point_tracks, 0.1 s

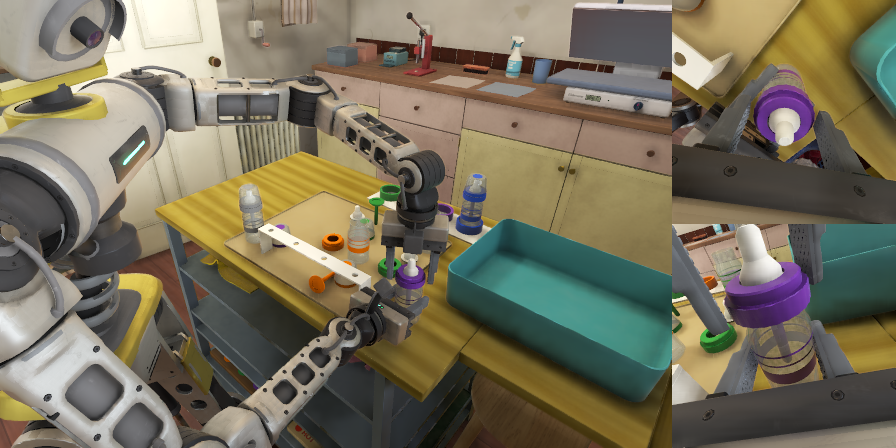R 145 140 810, 67 -23 70, 73 35 -59, 50. L 140 94 777, 2 85 53, 98 10 -19, 64. Base. Camera 603, -2 -85 -53
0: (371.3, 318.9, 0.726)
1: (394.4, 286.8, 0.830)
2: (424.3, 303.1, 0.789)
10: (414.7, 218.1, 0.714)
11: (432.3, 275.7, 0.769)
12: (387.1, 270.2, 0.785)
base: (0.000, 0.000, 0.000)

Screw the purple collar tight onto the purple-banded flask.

0: (371.3, 319.2, 0.726)
1: (396.3, 288.3, 0.828)
2: (422.0, 302.2, 0.793)
10: (414.7, 218.2, 0.714)
11: (429.3, 269.8, 0.784)
12: (389.1, 276.3, 0.770)
